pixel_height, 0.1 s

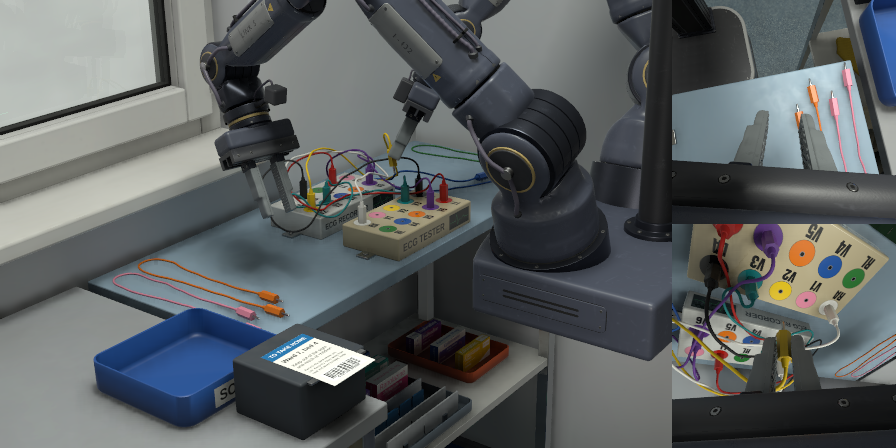R 81 568 1775, -45 89 -5, -11 -11 -99, 13. L -105 569 1530, 29 86 -41, -82 0 -57, 28. Base. Camera 707, -1 36 93, 100 3 0

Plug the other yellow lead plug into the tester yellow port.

R396163118510504509487 L267223116489492492500 B500500500
